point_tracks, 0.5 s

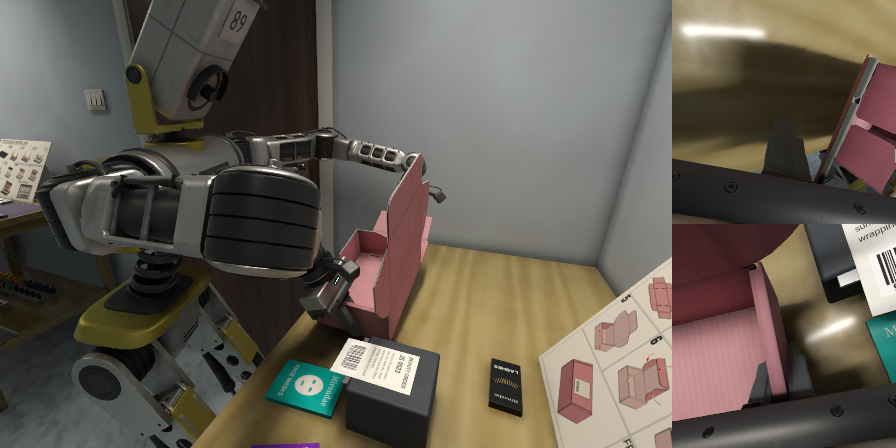R 39 189 624, 52 80 29, -43 54 -73, 9. L 171 39 900, -22 96 -14, -39 -22 -90, 0. Base. Camera 436, -1 -94 -34
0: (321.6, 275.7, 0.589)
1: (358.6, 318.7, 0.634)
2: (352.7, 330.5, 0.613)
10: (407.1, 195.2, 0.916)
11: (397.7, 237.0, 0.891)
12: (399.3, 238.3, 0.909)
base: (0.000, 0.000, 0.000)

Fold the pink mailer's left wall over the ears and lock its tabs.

0: (327.8, 277.8, 0.615)
1: (358.9, 327.6, 0.644)
2: (353.9, 335.8, 0.625)
10: (404.5, 209.3, 0.912)
11: (393.6, 250.0, 0.871)
12: (396.1, 252.8, 0.900)
